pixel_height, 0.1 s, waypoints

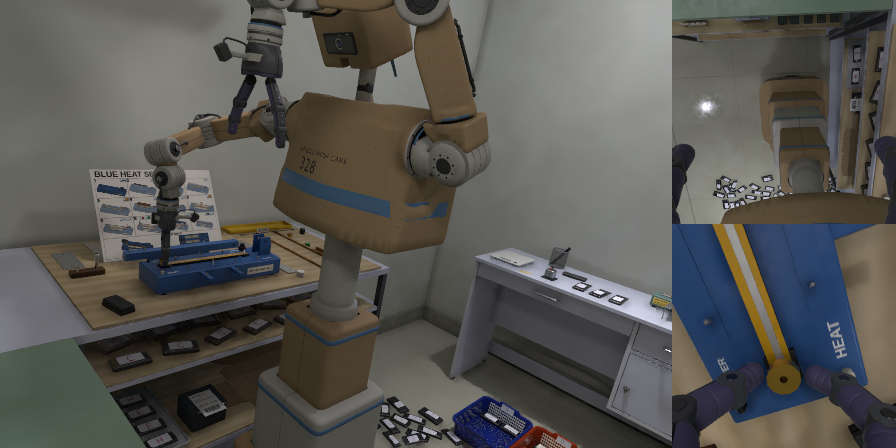R -420 504 1263, 0 100 0, 38 0 -93, 29, tips 0 -23 146, 0 23 147. L -132 76 835, 0 100 0, -69 0 72, 126, tips 0 75 146, 0 -74 147. Base. Camera 600, 4 25 97, 99 -15 0

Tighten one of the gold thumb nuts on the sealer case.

R164257096500501500496t500504500i500495500 L254132524500500500500 B501500500
